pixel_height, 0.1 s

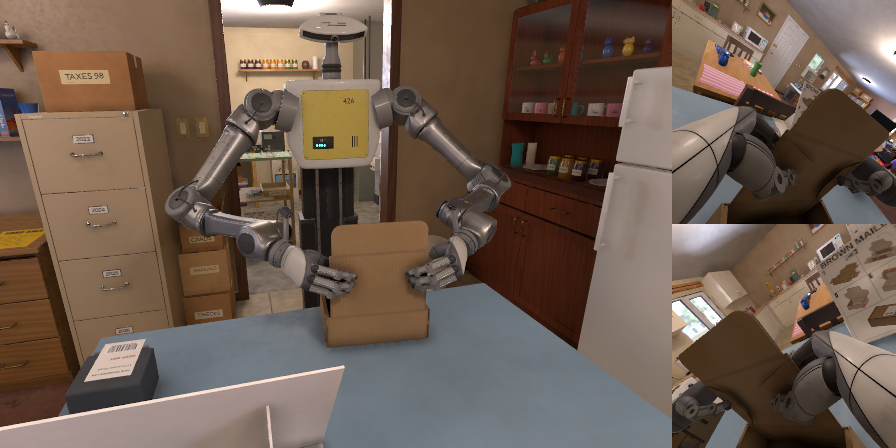R 21 366 762, 93 34 12, 12 2 -99, 9, tips 17 38 133, 24 62 134, 6 64 134, -11 62 131. L 159 367 779, -93 34 -11, -12 -1 99, 7, tips 17 -39 132, 24 -62 134, 7 -63 134, -11 -61 131. Base. Camera 542, -1 31 95, 100 2 0

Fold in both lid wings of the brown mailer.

R349276175500500500491t499507498i500496499m500497499 L410272174500500500493t499492497i499506498m500503499r500503499 B500500500
